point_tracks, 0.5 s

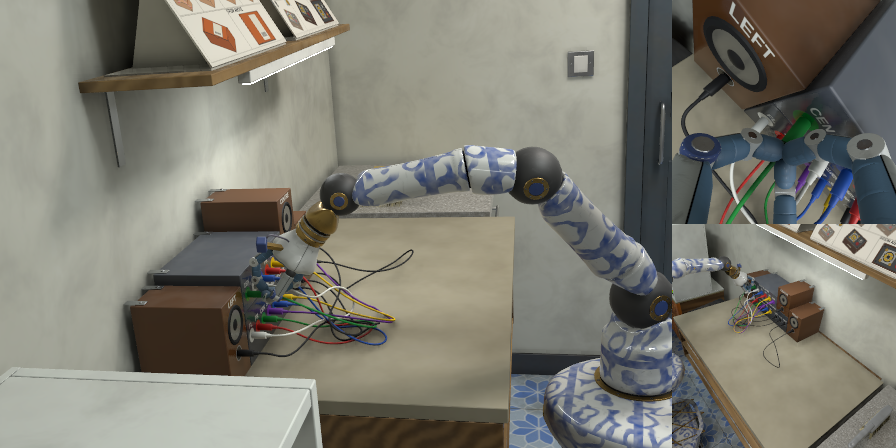R -134 132 1446, -57 73 38, -8 -51 86, 0, tips 0 -9 133, 6 4 129, -7 5 133. Base. Camera 687, -8 -95 -30
0: (298.5, 247.5, 1.400)
1: (263.0, 297.1, 1.437)
2: (262.9, 290.7, 1.455)
3: (0.000, -0.009, 0.133)
4: (0.006, 0.004, 0.129)
5: (-0.007, 0.005, 0.133)
base: (0.000, 0.000, 0.000)

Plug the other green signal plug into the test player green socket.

0: (298.9, 247.0, 1.400)
1: (263.4, 300.4, 1.427)
2: (263.3, 286.7, 1.464)
3: (0.000, -0.021, 0.132)
4: (0.018, 0.010, 0.132)
5: (-0.018, 0.010, 0.133)
